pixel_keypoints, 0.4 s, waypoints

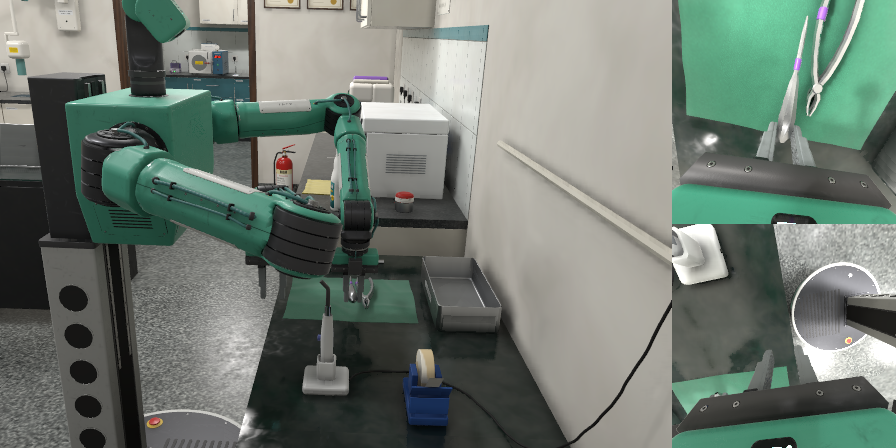R -140 152 1239, -3 95 31, -100 -3 1, 30. L 41 178 1372, -3 95 32, 100 3 2, 21. Base. Camera 1421, 3 -95 -32

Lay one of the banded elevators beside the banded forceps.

L520554506522621506513621507 B500500500
